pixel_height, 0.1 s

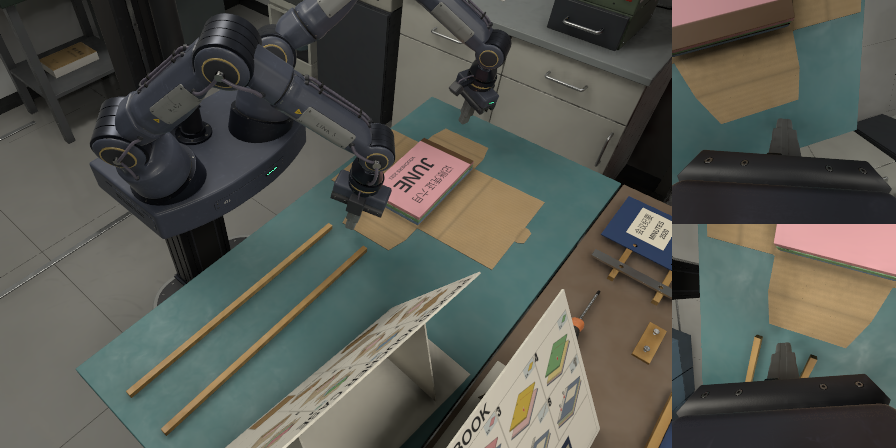R 32 858 788, -18 98 6, 93 19 -32, 0. L 336 859 1160, -10 98 17, -50 -19 84, 0. Base. Camera 902, 0 74 67, 100 0 0

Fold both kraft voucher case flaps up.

R350222044 L463117044 B500500500
